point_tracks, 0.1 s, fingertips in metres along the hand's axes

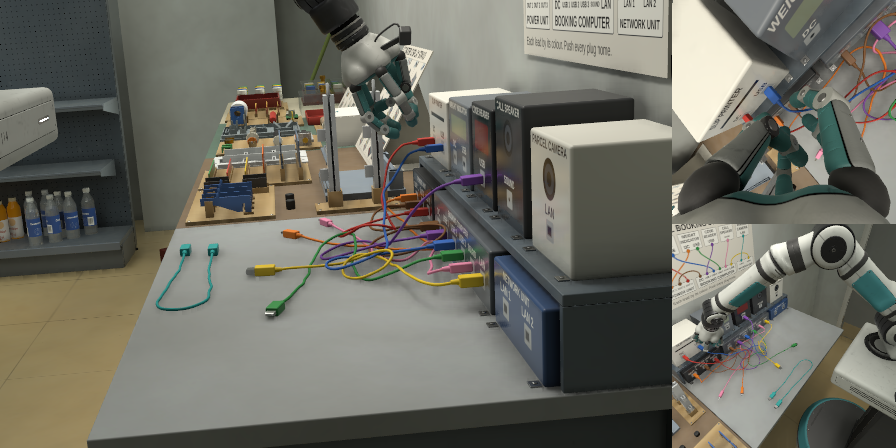R 116 -175 1517, 57 79 22, -81 51 29, 46, tips 0 28 100, 23 -7 147, 19 28 150, -19 26 149, -23 -8 146. Base. Camera 379, -7 -97 -23
0: (364.2, 55.3, 1.490)
1: (422.6, 105.1, 1.508)
2: (388.7, 127.0, 1.527)
3 thumb: (0.000, 0.028, 0.100)
4 index: (0.023, -0.007, 0.147)
5 middle: (0.019, 0.028, 0.150)
6 ring: (-0.019, 0.026, 0.149)
7 little: (-0.023, -0.008, 0.146)
base: (0.000, 0.000, 0.000)

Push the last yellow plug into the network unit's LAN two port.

0: (364.9, 55.8, 1.492)
1: (423.2, 105.6, 1.508)
2: (389.0, 127.6, 1.528)
4 index: (0.024, -0.007, 0.147)
5 middle: (0.020, 0.027, 0.147)
6 ring: (-0.019, 0.026, 0.147)
